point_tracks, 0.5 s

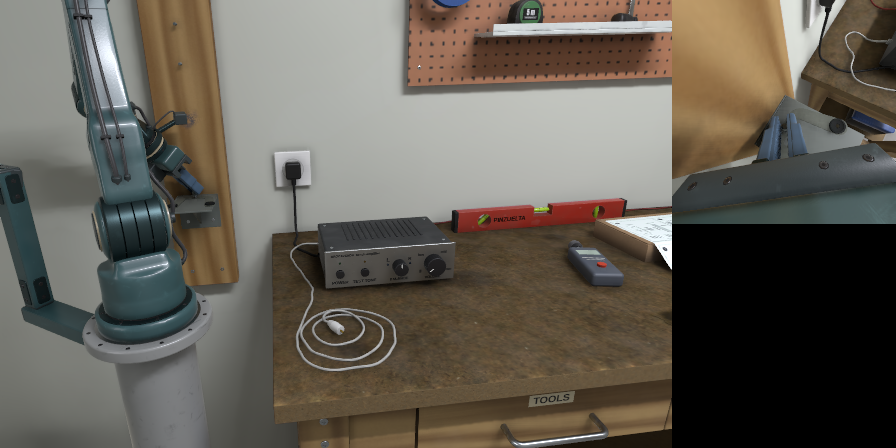R -312 -81 1035, 44 55 71, 75 20 -62, 10. Camera 1271, -3 -94 -34
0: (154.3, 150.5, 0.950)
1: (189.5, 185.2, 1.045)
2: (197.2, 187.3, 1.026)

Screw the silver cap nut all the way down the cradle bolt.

0: (161.7, 151.8, 0.939)
1: (185.6, 185.7, 1.044)
2: (201.1, 187.4, 1.027)
